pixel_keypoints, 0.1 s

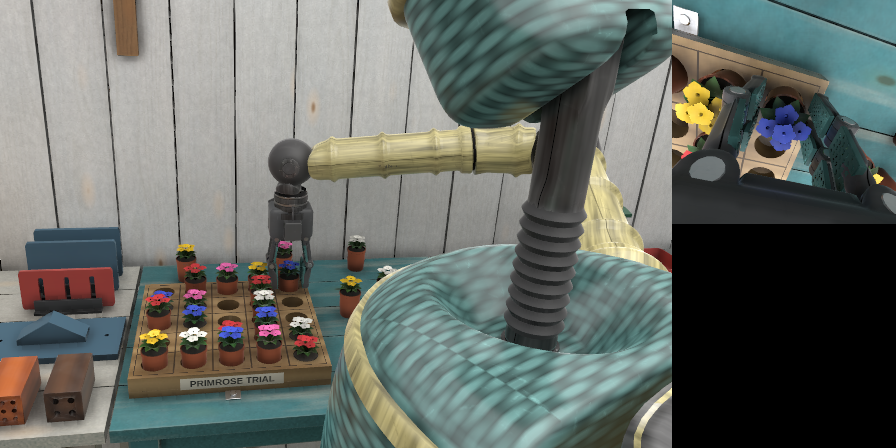R -92 101 1265, -5 93 37, 98 -2 18, 46. Base. Camera 1475, 5 -93 -37

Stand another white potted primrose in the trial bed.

R454486498434572498471570498 B500500500
